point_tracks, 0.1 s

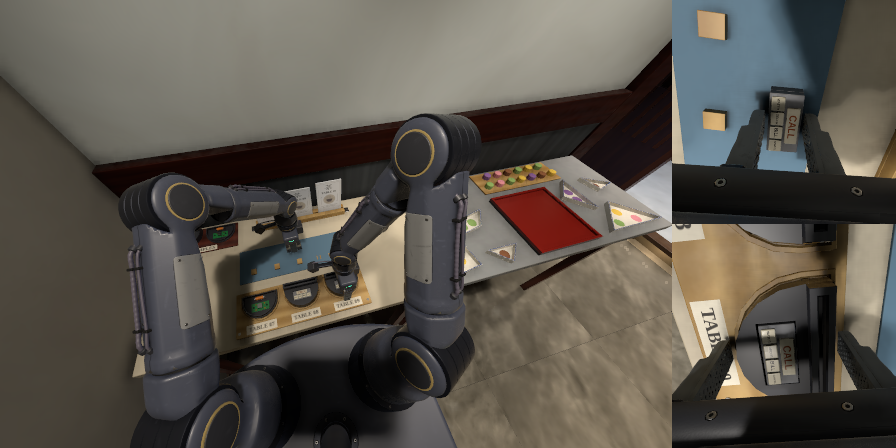R 21 192 734, 0 60 80, -25 -77 58, 92. L -157 76 824, 0 61 80, -30 -76 58, 33. Base. Camera 727, 0 -60 -80
0: (342.6, 265.1, 0.638)
1: (346.4, 298.1, 0.702)
2: (337.1, 266.5, 0.767)
10: (286.8, 224.0, 0.729)
11: (290.9, 237.9, 0.839)
12: (293.7, 249.6, 0.809)
base: (0.000, 0.000, 0.000)

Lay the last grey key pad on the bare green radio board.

0: (342.5, 265.1, 0.639)
1: (346.4, 298.2, 0.702)
2: (337.1, 266.5, 0.767)
10: (286.8, 224.0, 0.729)
11: (291.2, 238.9, 0.837)
12: (293.4, 248.5, 0.812)
